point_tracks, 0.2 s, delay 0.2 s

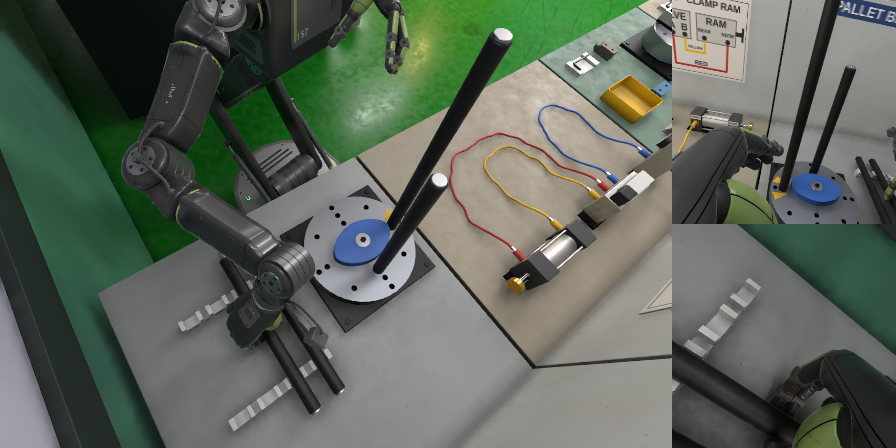R -135 204 656, 7 35 94, -82 55 -15, 23, tips 15 27 124, 24 64 126, 7 64 126, -10 40 66, -21 39 59. L 46 -306 604, -41 87 26, -84 -48 26, 96, tips 15 12 123, 21 -106 124, 4 -106 125, -13 -107 122, -28 -104 102. Base. Camera 721, 10 -43 -90
0: (245.3, 324.5, 0.543)
1: (274.2, 322.1, 0.659)
2: (255.3, 335.4, 0.652)
3: (0.015, 0.027, 0.124)
4: (0.024, 0.064, 0.126)
5: (0.007, 0.064, 0.126)
6: (-0.010, 0.040, 0.066)
7: (-0.021, 0.039, 0.059)
10: (391.6, -20.9, 0.573)
11: (333.5, 39.9, 0.619)
12: (389.7, 62.2, 0.589)
13: (0.015, 0.012, 0.123)
14: (0.021, -0.106, 0.124)
15: (0.004, -0.106, 0.125)
16: (-0.013, -0.107, 0.122)
17: (-0.028, -0.104, 0.102)
base: (0.000, 0.000, 0.000)

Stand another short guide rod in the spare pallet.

0: (245.6, 324.3, 0.543)
1: (270.6, 324.6, 0.658)
2: (259.6, 332.4, 0.654)
3: (0.017, 0.044, 0.120)
4: (0.022, 0.054, 0.123)
5: (0.006, 0.054, 0.122)
6: (-0.010, 0.040, 0.063)
7: (-0.021, 0.039, 0.057)
10: (391.7, -21.0, 0.573)
11: (333.6, 39.8, 0.620)
12: (389.7, 62.2, 0.589)
